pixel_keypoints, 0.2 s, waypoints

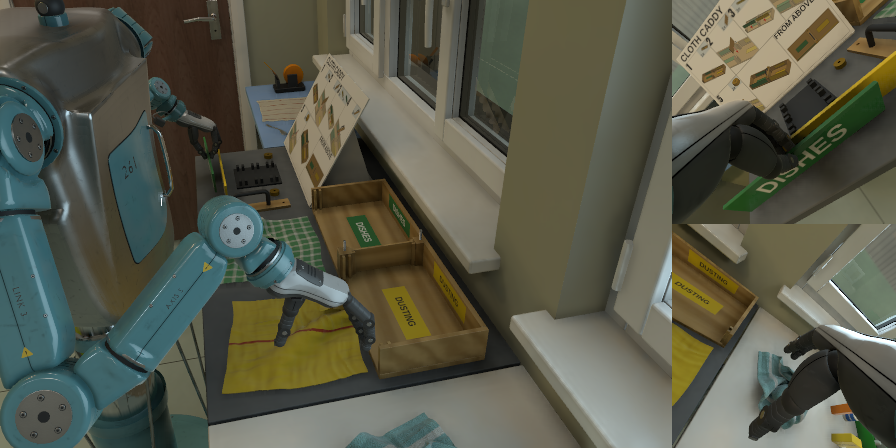R -19 159 800, 2 86 51, 100 -3 0, 96, tips 15 -12 123, 21 106 124, 4 106 125. L -368 -201 1652, 9 85 53, -95 22 -20, 2, tips 15 -39 124, 21 -55 124, 4 -56 125. Base. Camera 735, -2 -86 -51

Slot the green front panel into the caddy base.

R483563500 L361318489368379490373377489t501492498i500505498m500503499 B500500500
